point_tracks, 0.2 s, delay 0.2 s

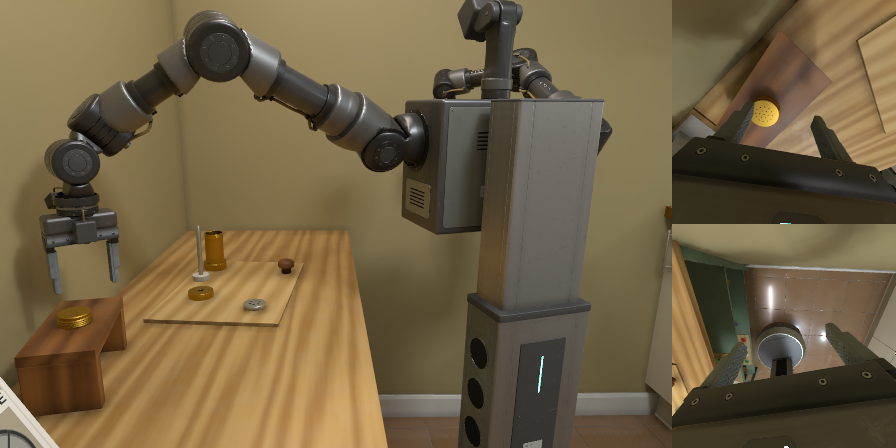R 362 -194 1675, 0 97 23, 96 -6 27, 110. L -437 99 851, -1 97 23, 77 -14 62, 80. Base. Camera 1283, 0 -97 -23
0: (441.8, 131.2, 1.646)
1: (422.8, 167.2, 1.657)
2: (456.7, 166.0, 1.692)
10: (77.4, 212.5, 0.823)
11: (115.5, 273.5, 0.882)
12: (53.2, 285.9, 0.820)
base: (0.000, 0.000, 0.000)

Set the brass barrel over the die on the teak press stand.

0: (441.8, 131.3, 1.647)
1: (422.7, 167.3, 1.658)
2: (456.7, 166.1, 1.693)
10: (111.0, 189.9, 0.911)
11: (143.9, 246.7, 0.970)
12: (89.3, 255.9, 0.909)
